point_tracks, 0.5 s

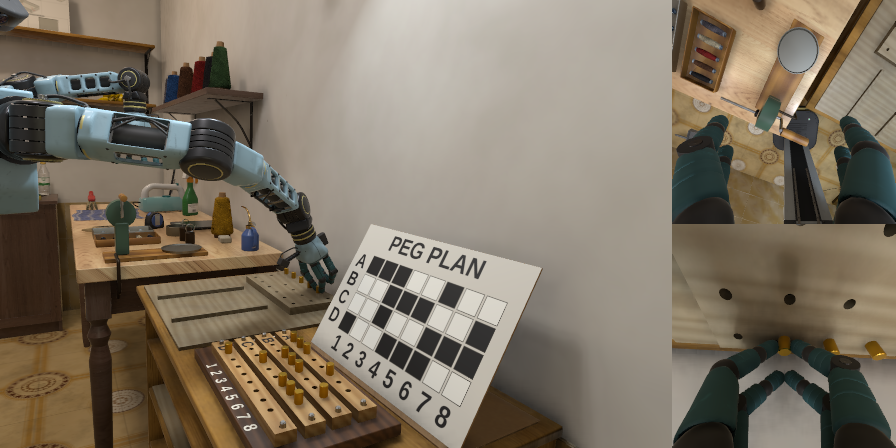R -32 152 1190, 32 86 39, -58 -14 80, 10, tips 18 -13 131, 19 14 131, -19 8 129, -19 -7 128. L -573 -183 1326, -4 99 15, 84 12 -54, 112, tips 19 66 131, 19 -66 131, -19 -66 131, -19 66 131. Base. Camera 383, 4 -99 -15
0: (306.5, 242.7, 1.143)
1: (325.9, 283.6, 1.177)
2: (319.3, 280.7, 1.202)
3: (0.018, -0.013, 0.131)
4: (0.019, 0.014, 0.131)
5: (-0.019, 0.008, 0.129)
6: (-0.019, -0.007, 0.128)
10: (134.2, 116.7, 1.308)
11: (149.6, 160.4, 1.291)
12: (121.8, 158.5, 1.361)
13: (0.019, 0.066, 0.131)
14: (0.019, -0.066, 0.131)
15: (-0.019, -0.066, 0.131)
16: (-0.019, 0.066, 0.131)
base: (0.000, 0.000, 0.000)

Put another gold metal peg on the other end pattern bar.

0: (306.5, 242.7, 1.143)
1: (326.8, 284.1, 1.174)
2: (318.4, 280.4, 1.205)
3: (0.018, -0.016, 0.131)
4: (0.019, 0.018, 0.131)
5: (-0.019, 0.016, 0.130)
6: (-0.019, -0.016, 0.130)
10: (134.2, 116.7, 1.308)
11: (149.5, 160.4, 1.291)
12: (121.8, 158.5, 1.361)
